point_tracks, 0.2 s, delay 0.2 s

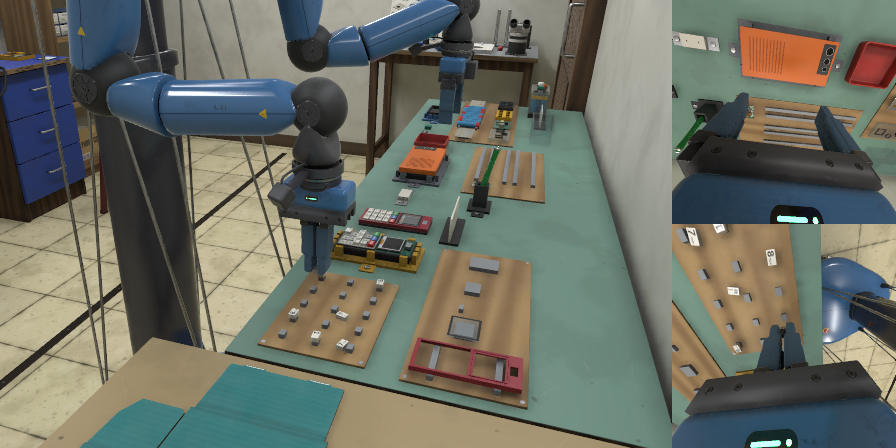R -27 54 818, -2 91 42, -95 -15 28, 9. L 252 -245 1257, -2 91 42, 36 -39 85, 94. Base. Camera 440, 2 -91 -42
0: (316.9, 182.4, 0.768)
1: (326.0, 262.5, 0.814)
2: (307.1, 259.1, 0.823)
10: (454.9, 55.8, 1.206)
11: (453.6, 106.3, 1.305)
12: (444.1, 117.8, 1.209)
base: (0.000, 0.000, 0.000)

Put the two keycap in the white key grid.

0: (348.1, 163.2, 0.826)
1: (354.4, 238.7, 0.873)
2: (337.3, 236.0, 0.880)
10: (454.9, 55.8, 1.206)
11: (453.7, 106.3, 1.306)
12: (444.1, 117.8, 1.209)
